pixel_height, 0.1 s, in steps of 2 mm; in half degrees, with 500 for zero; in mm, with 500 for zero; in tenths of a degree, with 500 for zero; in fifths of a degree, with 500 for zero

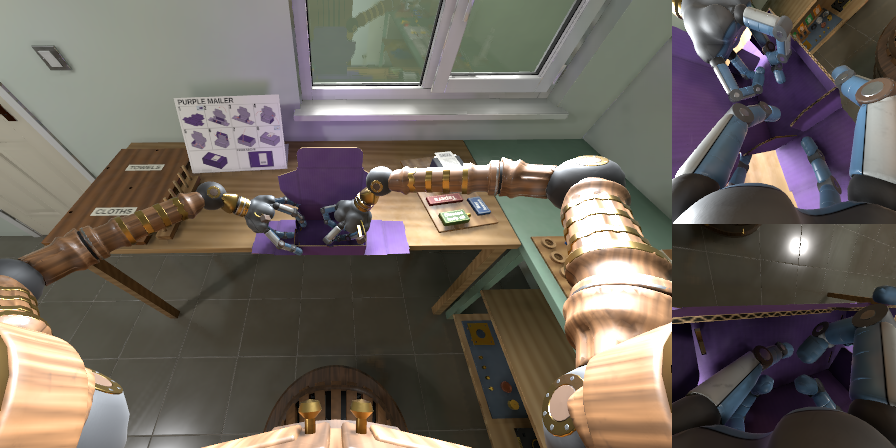R -2 727 502, -45 89 -7, -69 -30 66, 9, tips 0 6 175, 34 0 132, 0 34 132, -34 0 132. L -129 678 517, 81 59 6, 6 2 -100, 175, tips 0 96 181, 20 0 179, -2 -98 180, -56 -2 180. Base. Head 0 52. Camera 1562, 0 79 61, 100 0 0

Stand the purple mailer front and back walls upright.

R334240413498499499531t500470514i500500500m500500501r500500500 L298227439502501498485t500498500i500500500m502503501r483493501 B500500500 E499500
